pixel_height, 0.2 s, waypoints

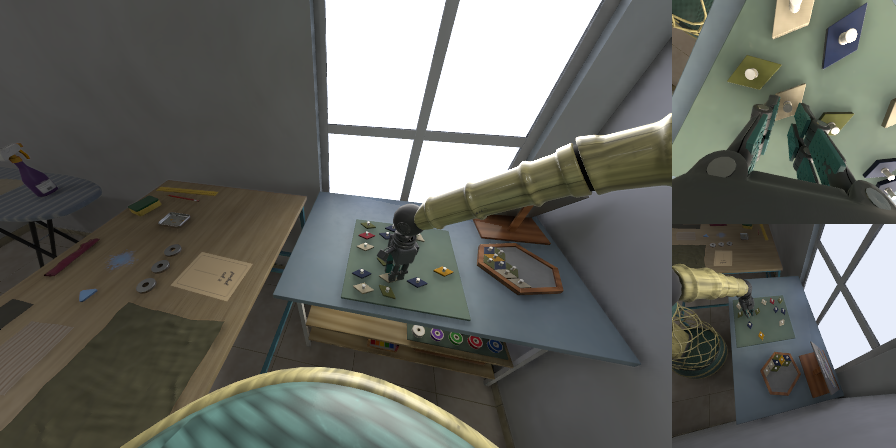R 197 627 459, 0 100 0, -19 0 98, 23. Camera 669, 0 67 75, 100 0 0

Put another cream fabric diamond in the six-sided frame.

R394271043500500500477
